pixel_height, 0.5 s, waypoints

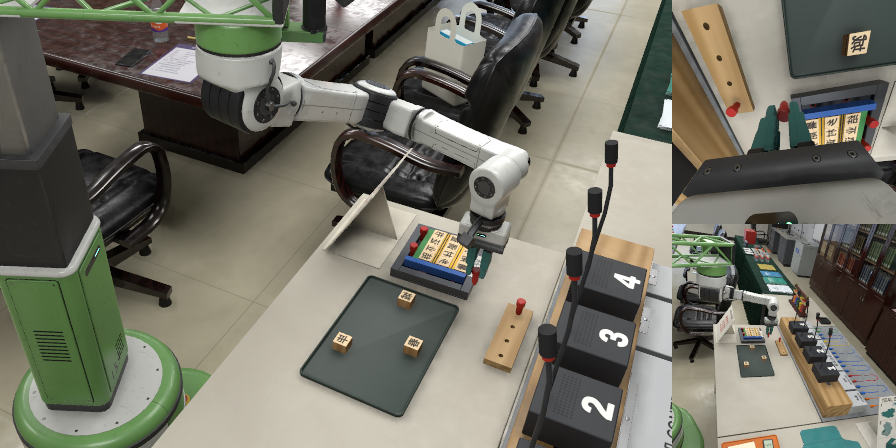R 321 931 1078, 1 100 0, -91 1 43, 18. Base. Camera 1042, 2 61 80, 100 -3 0

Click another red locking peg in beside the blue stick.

R428245096500501501482 B500500500
